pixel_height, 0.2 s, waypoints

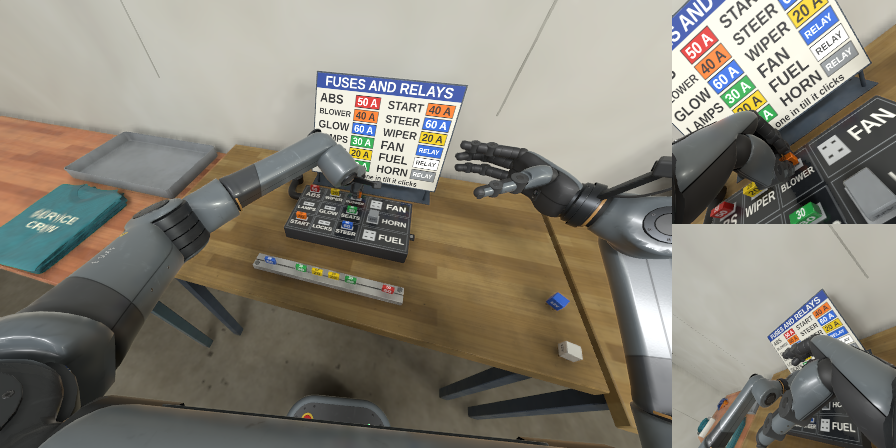R 227 243 326, -98 10 15, 16 5 99, 96, tips 17 -13 122, 29 106 123, 6 107 125, -18 107 121. L 65 509 563, 7 99 10, -27 11 -96, 2, tips 16 -37 123, 24 -56 125, 6 -56 124, -14 -43 56. Base. Camera 583, 0 76 65, 100 0 0

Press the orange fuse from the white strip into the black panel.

R473168339 L355195060500500500498t507462479i498523488m500518489r500500500
